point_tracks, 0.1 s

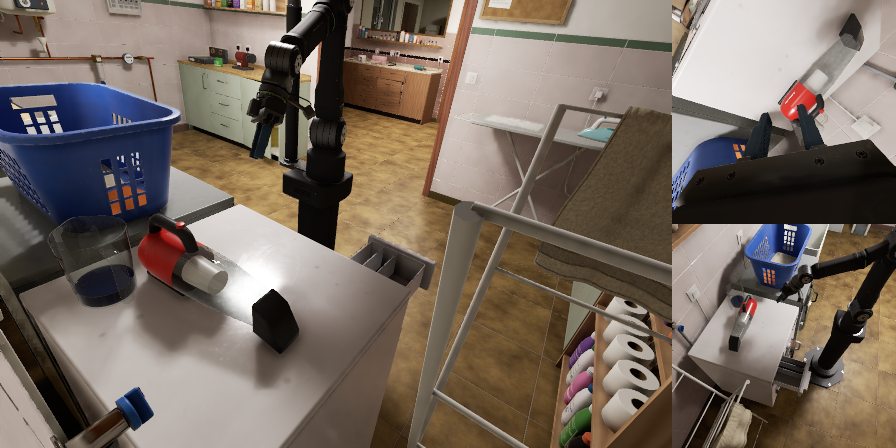R -185 -166 777, -28 96 2, 46 15 -87, 38. Camera 505, 9 -86 -51
0: (270.2, 102.6, 0.774)
1: (253.1, 152.6, 0.803)
2: (259.3, 151.9, 0.752)

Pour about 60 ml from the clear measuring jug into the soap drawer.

0: (260.6, 104.6, 0.756)
1: (245.8, 156.3, 0.789)
2: (247.0, 154.9, 0.734)
